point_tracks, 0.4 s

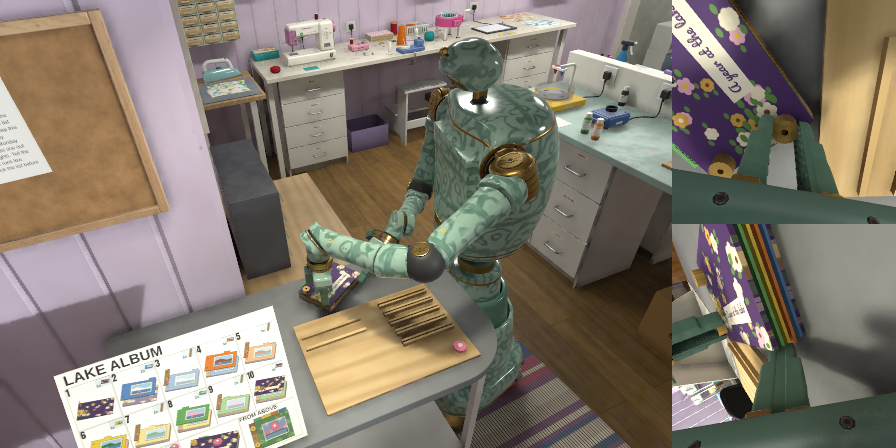R 79 167 1322, -59 80 -11, 45 44 78, 0. L -32 208 1239, 7 80 59, 11 58 -81, 20. Base. Camera 936, -7 -81 -59
0: (384.1, 246.0, 1.336)
1: (360.0, 277.0, 1.314)
2: (362.7, 279.3, 1.330)
10: (319.7, 264.6, 1.168)
11: (324.4, 301.5, 1.223)
12: (323.1, 291.4, 1.255)
base: (0.000, 0.000, 0.000)

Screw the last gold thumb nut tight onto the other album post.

0: (384.1, 246.1, 1.336)
1: (360.0, 277.0, 1.314)
2: (362.7, 279.3, 1.330)
10: (320.1, 264.3, 1.168)
11: (321.4, 298.2, 1.233)
12: (326.2, 294.1, 1.244)
base: (0.000, 0.000, 0.001)
